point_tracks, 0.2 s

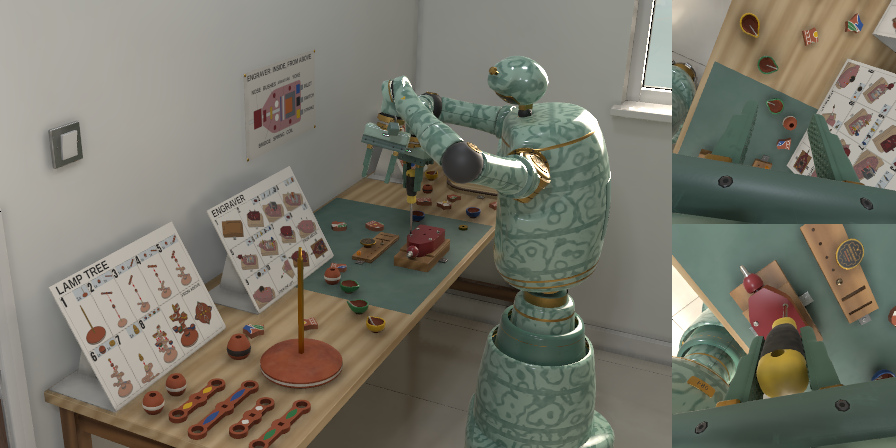R 220 -112 2534, -5 94 33, -68 -27 68, 31. L 101 -122 2178, -24 94 23, -95 -28 12, 48. Base. Camera 1079, 1 -93 -38
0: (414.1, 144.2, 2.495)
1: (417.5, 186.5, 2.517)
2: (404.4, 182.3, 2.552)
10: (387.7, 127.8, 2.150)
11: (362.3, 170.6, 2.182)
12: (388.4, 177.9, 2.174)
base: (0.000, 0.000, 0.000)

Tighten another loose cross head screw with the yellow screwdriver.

0: (414.0, 146.0, 2.494)
1: (412.0, 186.9, 2.528)
2: (409.6, 184.7, 2.546)
10: (387.4, 127.7, 2.150)
11: (362.1, 170.6, 2.182)
12: (388.1, 177.9, 2.174)
